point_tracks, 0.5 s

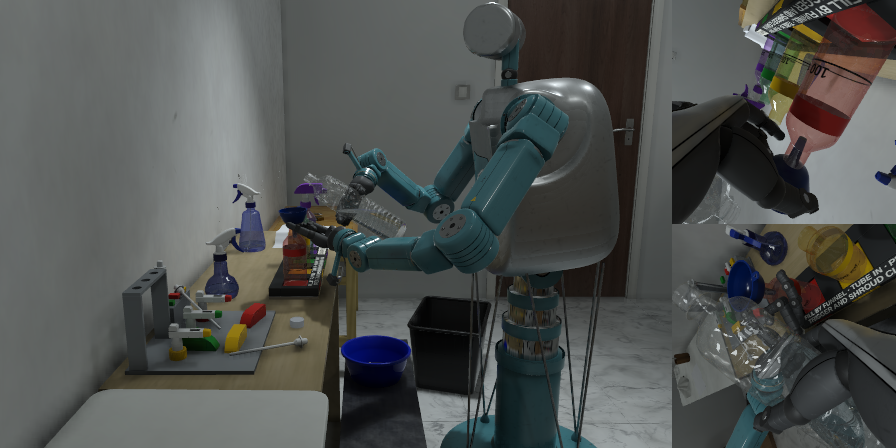R 39 -46 1434, 5 20 -98, -52 84 15, 64, tips 13 8 126, 21 96 127, 4 78 126. L -96 3 1433, -92 -37 15, -18 5 -98, 50, tips 15 -2 125, 15 -91 125, 6 -43 74. Base. Camera 1225, -2 -98 -21
0: (347.6, 196.3, 1.551)
1: (360.2, 189.4, 1.428)
2: (341.9, 218.5, 1.440)
3: (0.013, 0.008, 0.126)
4: (0.021, 0.096, 0.127)
5: (0.004, 0.078, 0.126)
10: (340.8, 242.9, 1.414)
11: (291.8, 225.1, 1.398)
12: (299.0, 223.7, 1.467)
13: (0.015, -0.002, 0.125)
14: (0.015, -0.091, 0.125)
15: (0.006, -0.043, 0.074)
base: (0.000, 0.000, 0.000)

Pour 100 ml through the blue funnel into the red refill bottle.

0: (344.6, 196.7, 1.540)
1: (353.3, 191.6, 1.416)
2: (343.2, 217.9, 1.428)
3: (0.020, 0.019, 0.126)
4: (0.020, 0.090, 0.128)
5: (0.005, 0.070, 0.125)
10: (341.0, 243.1, 1.413)
11: (291.9, 225.4, 1.397)
12: (299.1, 224.2, 1.467)
